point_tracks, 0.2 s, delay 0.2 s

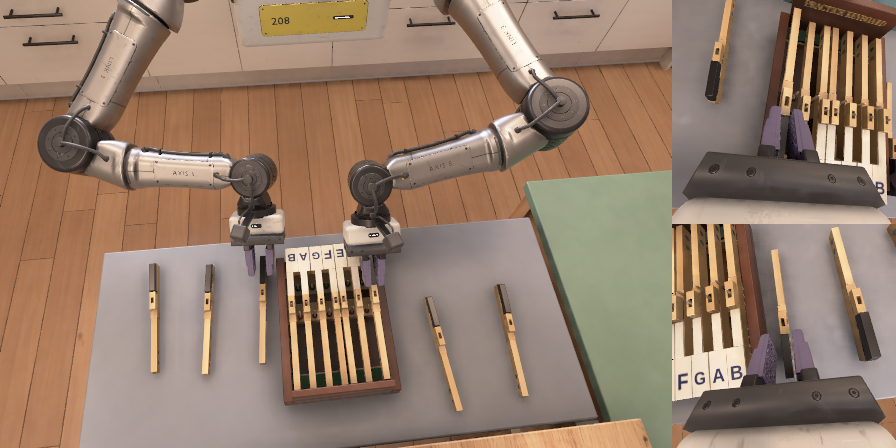R -141 80 878, 3 96 26, -100 4 -5, 23. L 67 96 850, 6 96 26, -99 8 -8, 12. Camera 871, 3 -47 -88
0: (255.5, 203.2, 0.847)
1: (271.6, 265.0, 0.879)
2: (248.6, 266.1, 0.877)
10: (369.4, 211.5, 0.818)
11: (363.3, 276.4, 0.848)
12: (380.7, 274.8, 0.851)

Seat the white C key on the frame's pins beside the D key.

0: (256.0, 206.5, 0.854)
1: (272.0, 267.7, 0.886)
2: (249.1, 268.8, 0.884)
10: (368.7, 214.3, 0.828)
11: (366.0, 278.1, 0.858)
12: (376.9, 277.1, 0.860)
